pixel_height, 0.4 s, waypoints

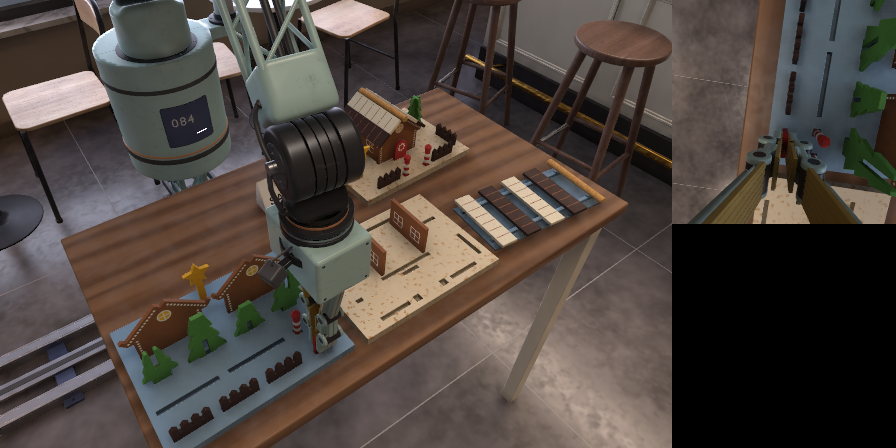R -27 671 444, 0 100 0, -58 0 81, 6. Base. Camera 723, -1 70 71, 100 1 0

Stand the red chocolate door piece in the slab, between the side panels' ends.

R322332055500500500494 B500500500
